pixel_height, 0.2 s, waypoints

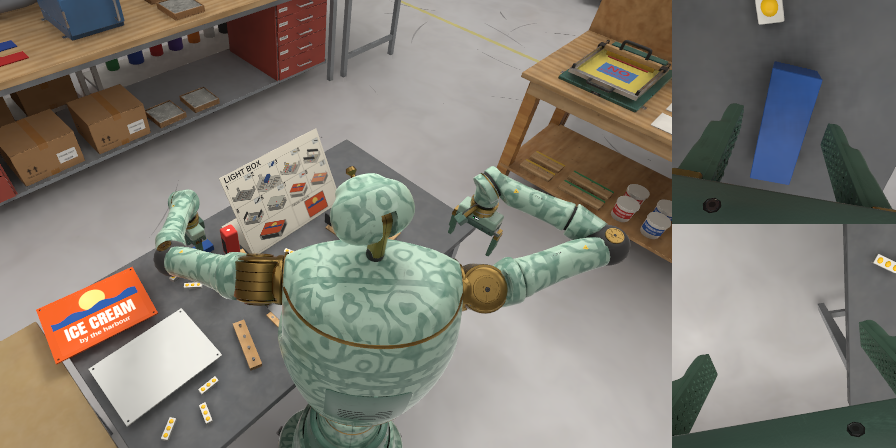R 430 994 883, 0 100 -1, -76 0 66, 110. L -411 1262 1044, 0 100 -2, -68 1 74, 61. Base. Camera 1305, 4 73 68, 100 -5 0

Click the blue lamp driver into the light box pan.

R469239312 L195249025501500501500 B500500500
